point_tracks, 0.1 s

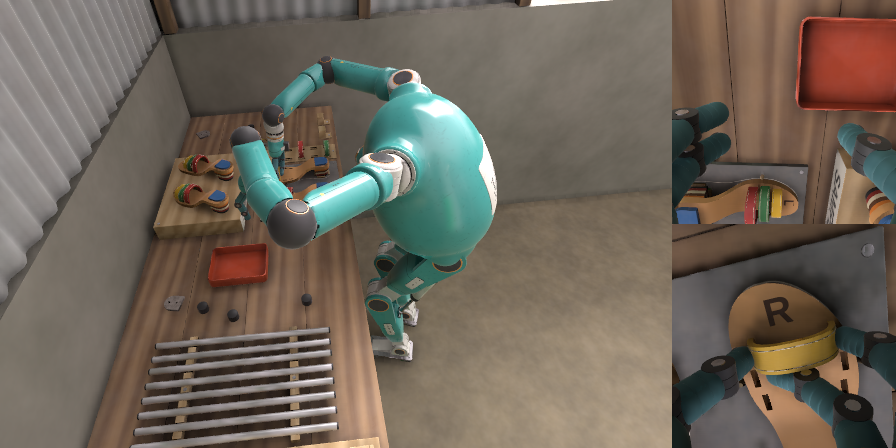R -214 -195 1500, -2 71 70, 9 -70 71, 29, tips 0 -28 145, 12 40 146, -12 -5 143. L -199 -28 1107, 5 71 70, -100 8 -1, 73, tips 0 46 145, 12 -44 146, -12 -44 147. Base. Camera 956, -4 -71 -71
0: (275.0, 143.5, 1.415)
1: (276.4, 174.8, 1.482)
2: (278.9, 166.9, 1.517)
3: (0.000, -0.028, 0.145)
4: (0.012, 0.040, 0.146)
5: (-0.012, -0.005, 0.143)
10: (254.3, 178.9, 1.023)
11: (245.9, 214.4, 1.107)
12: (279.5, 211.6, 1.108)
13: (0.000, 0.046, 0.145)
14: (0.012, -0.044, 0.146)
15: (-0.012, -0.044, 0.147)
base: (0.000, 0.000, 0.000)

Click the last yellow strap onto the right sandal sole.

0: (275.3, 145.5, 1.422)
1: (277.3, 175.3, 1.495)
2: (279.0, 169.8, 1.519)
3: (0.000, -0.017, 0.142)
4: (0.012, 0.025, 0.144)
5: (-0.012, -0.007, 0.142)
10: (253.8, 178.9, 1.023)
11: (245.6, 214.4, 1.108)
12: (279.1, 211.6, 1.109)
13: (0.000, 0.046, 0.146)
